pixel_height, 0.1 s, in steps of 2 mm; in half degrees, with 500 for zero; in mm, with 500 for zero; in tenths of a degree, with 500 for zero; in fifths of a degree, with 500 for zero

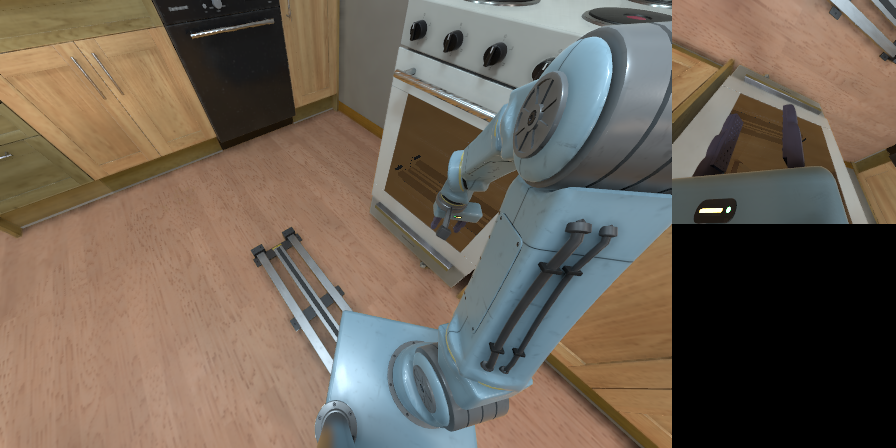R 278 506 361, 0 100 0, -98 0 20, 50. Base. Head 12 54. Camera 1175, 0 81 58, 100 0 0

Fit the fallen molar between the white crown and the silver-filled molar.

R433228325 B500500500 E499500
